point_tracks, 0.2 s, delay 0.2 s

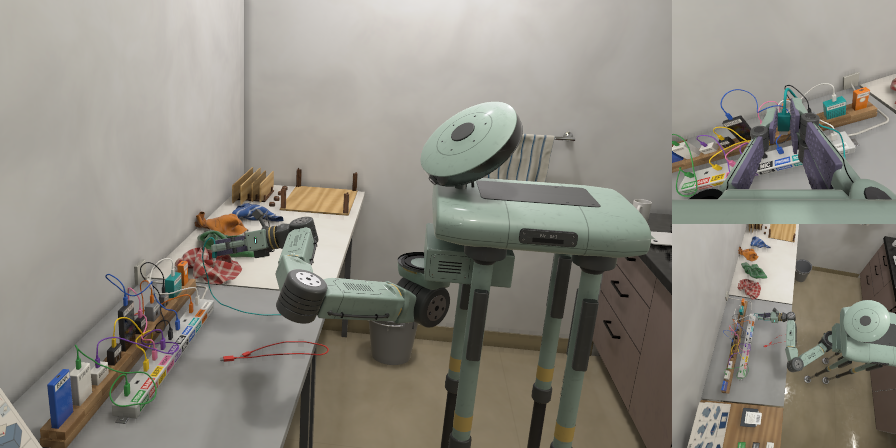R -323 66 1852, -96 17 20, 20 1 98, 16. Base. Camera 1734, 4 -95 -31
0: (259.4, 239.2, 1.828)
1: (216.3, 246.7, 1.834)
2: (221.1, 246.4, 1.869)
base: (0.000, 0.000, 0.000)

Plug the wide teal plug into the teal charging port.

0: (250.2, 274.1, 1.855)
1: (207.9, 278.8, 1.863)
2: (210.3, 277.8, 1.883)
